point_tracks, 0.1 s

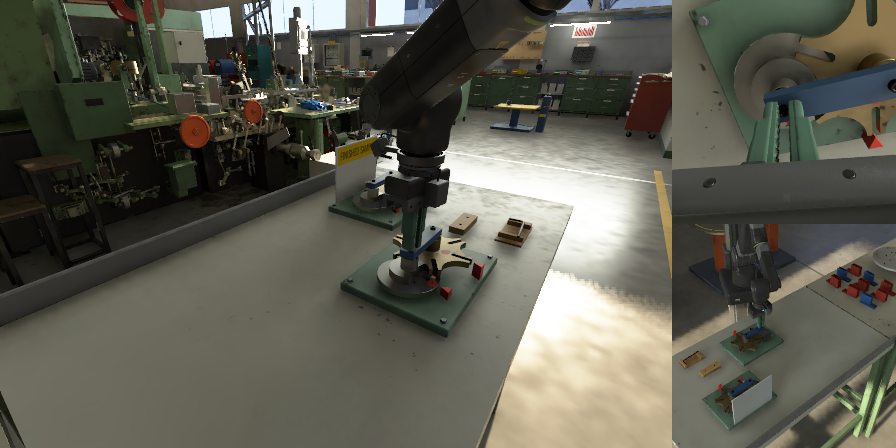R 128 29 577, 0 90 43, 74 -29 61, 8. Base. Camera 376, -1 -90 -43
0: (418.0, 171.1, 0.525)
1: (405.9, 242.9, 0.568)
2: (415.8, 237.6, 0.585)
base: (0.000, 0.000, 0.000)

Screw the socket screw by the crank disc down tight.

0: (418.2, 171.6, 0.526)
1: (403.8, 244.6, 0.565)
2: (418.2, 236.7, 0.589)
